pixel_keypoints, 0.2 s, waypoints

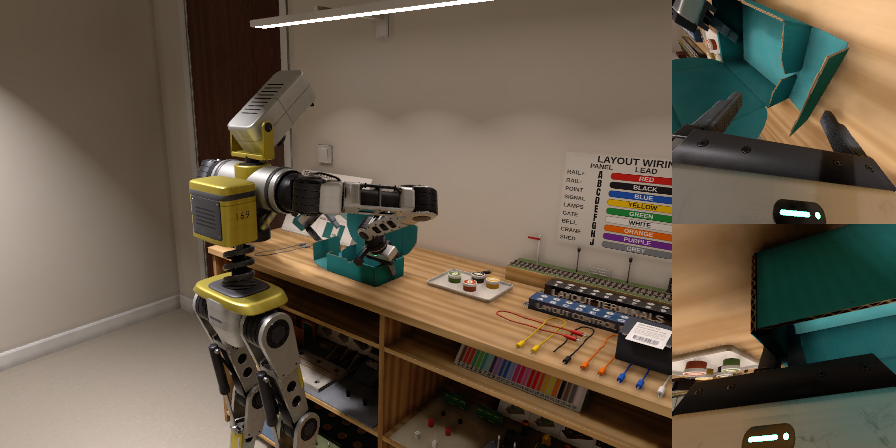R 185 162 1743, 39 71 59, -71 -18 68, 9. L -28 36 1924, 65 75 -11, -51 54 67, 110. Base. Camera 647, -1 -97 -26

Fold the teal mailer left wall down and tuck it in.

R541534500555571502551569498 L470494509485541501499508505 B500500500
